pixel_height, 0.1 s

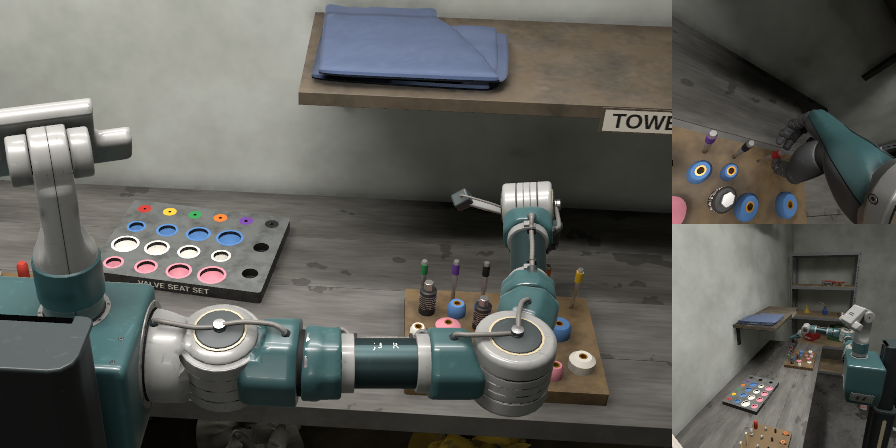R 320 946 1291, 3 100 6, 36 -7 93, 21, tips 15 29 125, 24 65 125, 6 65 125, -10 41 66, -21 39 59. Base. Camera 1058, 1 56 83, 100 -2 0

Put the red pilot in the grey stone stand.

R518269101501500499499t500500500i500500500m500500500r500500500l500500500
